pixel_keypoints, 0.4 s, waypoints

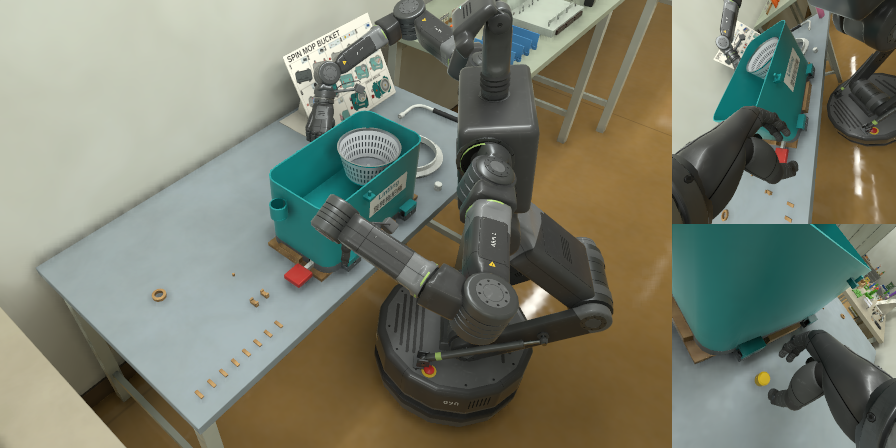R -31 -229 1723, 1 71 71, -20 70 -69, 53, tips 15 13 124, 24 81 126, 6 81 125, -10 40 67, -21 39 59. L 24 57 1247, 0 71 71, -10 70 -71, 40, tips 15 -19 125, 24 -74 125, 6 -74 125, -10 -40 66, -21 -39 59. Base. Camera 1848, 0 -71 -71

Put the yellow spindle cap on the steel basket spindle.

R488355518491393515488412519t500501500i500499500m500498500r500500500l499499500 L511478500509550502511524498t500500500i500501500r500500500l500500500 B500500500
